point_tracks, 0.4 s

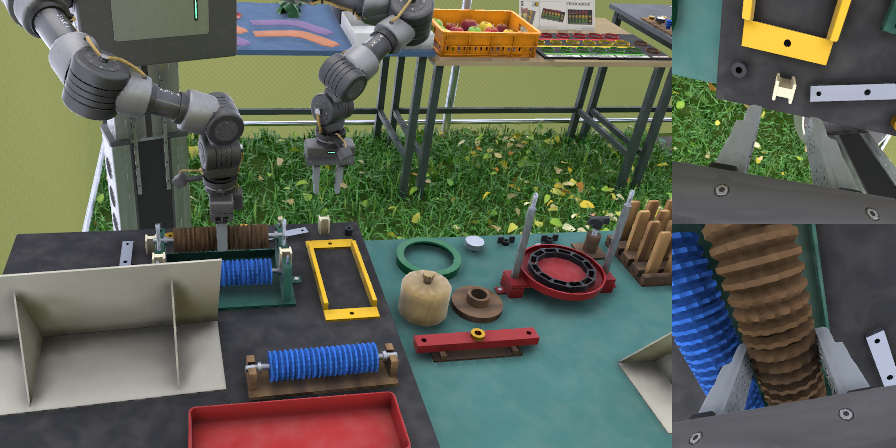R -247 28 1510, -7 84 54, -17 -54 82, 54. L -22 -86 1660, -7 84 54, -98 4 -18, 40. Base. Camera 957, 7 -84 -54
0: (219.6, 188.0, 1.446)
1: (221.4, 245.8, 1.480)
2: (220.2, 226.7, 1.541)
10: (329.0, 141.3, 1.595)
11: (313.3, 187.1, 1.655)
12: (338.1, 186.4, 1.666)
base: (0.000, 0.000, 0.000)

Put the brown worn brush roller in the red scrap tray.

0: (212.8, 152.8, 1.388)
1: (214.3, 212.5, 1.426)
2: (214.2, 196.6, 1.479)
10: (328.7, 141.0, 1.596)
11: (313.0, 186.8, 1.655)
12: (337.8, 186.1, 1.666)
